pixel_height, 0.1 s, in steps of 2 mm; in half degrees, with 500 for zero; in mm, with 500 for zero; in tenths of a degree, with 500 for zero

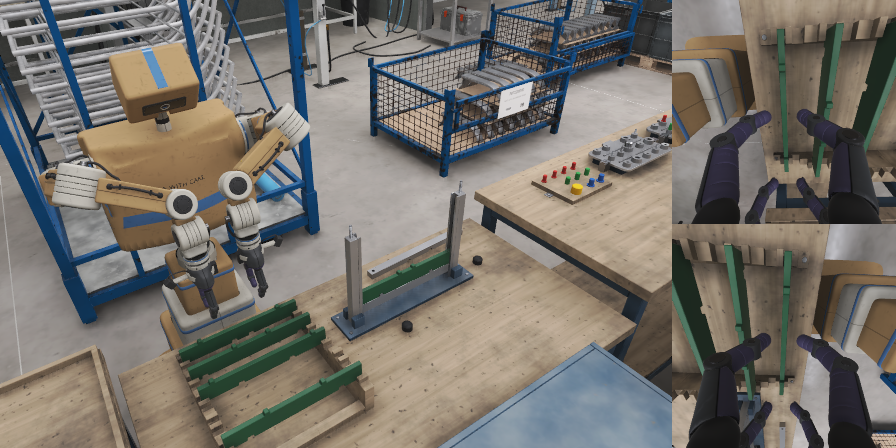R -363 878 910, 0 100 0, -53 0 85, 30, tips 0 -24 146, 0 23 147. L -251 878 981, 0 100 1, 53 1 -85, 30, tips 0 23 146, 0 -23 147. Base. Camera 1779, -3 57 82, 100 5 0

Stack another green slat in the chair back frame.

R212320426500500499501t500500500i500500500 L259300426499500500501t500501500i500500500 B500500500
